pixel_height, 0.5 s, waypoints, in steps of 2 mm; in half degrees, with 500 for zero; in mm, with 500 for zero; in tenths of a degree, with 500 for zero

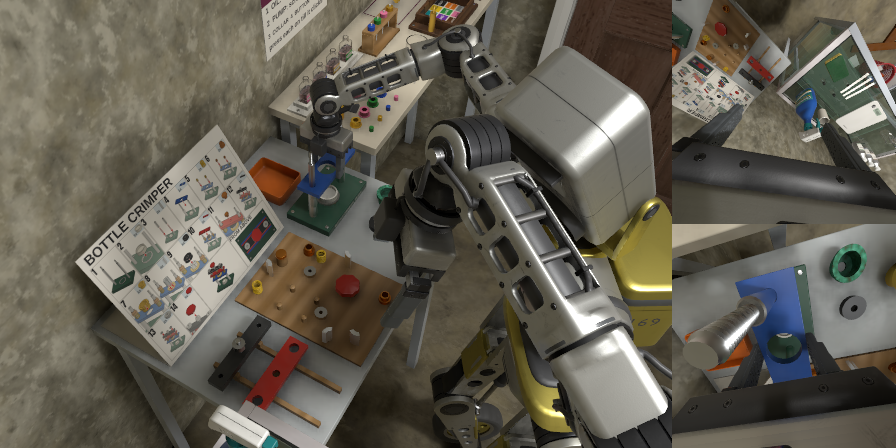R -24 1050 1023, 0 100 0, 87 0 -50, 58. L 59 603 415, -29 96 0, 3 1 -100, 110. Base. Camera 1953, 0 78 63, 100 0 0

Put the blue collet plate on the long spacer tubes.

R326167451500501500515 L387273674500500499500 B500500500
